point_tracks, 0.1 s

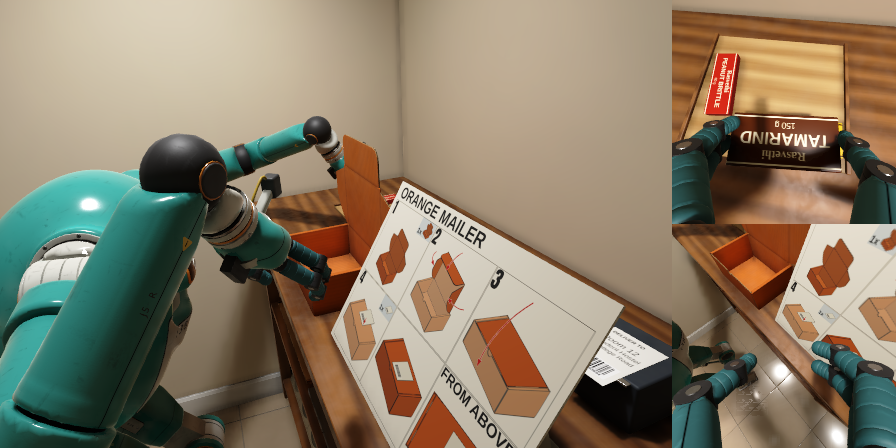R -61 74 578, 30 49 82, 92 8 -39, 60, tips 0 -39 146, 12 38 146, -12 38 146. L 82 -81 1238, 55 65 52, 38 36 -85, 110, tips 0 67 145, 12 -56 148, -12 -65 147. Base. Camera 1333, -8 -93 -37
0: (244.8, 236.5, 0.480)
1: (261.8, 275.9, 0.593)
2: (315.6, 283.9, 0.562)
3: (0.000, -0.039, 0.146)
4: (0.012, 0.038, 0.146)
5: (-0.012, 0.038, 0.146)
10: (341.0, 162.7, 1.175)
11: (375.0, 201.3, 1.182)
12: (354.8, 187.0, 1.293)
13: (0.000, 0.067, 0.145)
14: (0.012, -0.056, 0.148)
15: (-0.012, -0.065, 0.147)
base: (0.000, 0.000, 0.000)

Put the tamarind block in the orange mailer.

0: (244.7, 236.4, 0.480)
1: (261.7, 276.0, 0.593)
2: (315.5, 283.9, 0.562)
3: (0.000, -0.038, 0.146)
10: (321.6, 161.3, 1.166)
11: (353.4, 200.7, 1.177)
12: (338.3, 187.5, 1.276)
13: (0.000, 0.048, 0.147)
14: (0.012, -0.045, 0.148)
15: (-0.012, -0.047, 0.149)
